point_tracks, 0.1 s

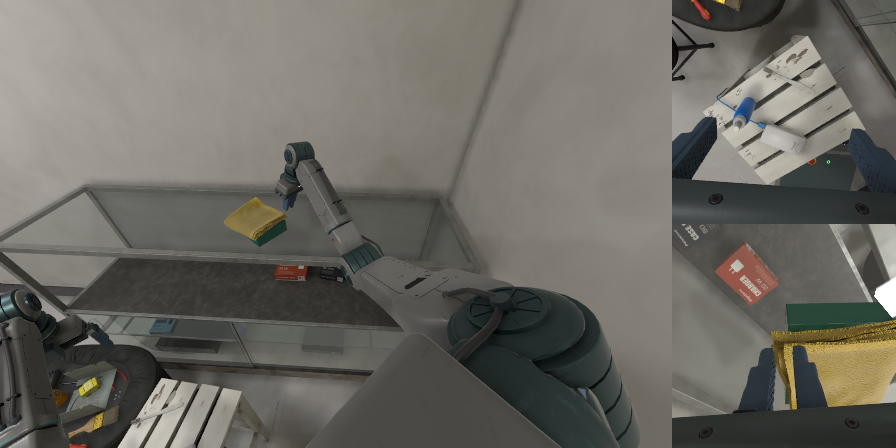R -166 -66 843, -30 64 71, -57 48 -67, 14. L -626 332 586, 0 78 62, 75 -41 52, 110. Camera 1617, 0 -78 -62
0: (293.4, 177.7, 0.758)
1: (290.8, 202.1, 0.855)
2: (283.9, 206.3, 0.832)
10: (39.6, 335.5, 0.512)
11: (110.1, 342.1, 0.620)
12: (39.9, 380.2, 0.552)

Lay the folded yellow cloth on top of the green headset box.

0: (292.0, 177.9, 0.753)
1: (290.6, 201.9, 0.852)
2: (283.7, 206.5, 0.830)
10: (39.9, 335.4, 0.512)
11: (110.3, 341.9, 0.621)
12: (40.2, 380.0, 0.553)
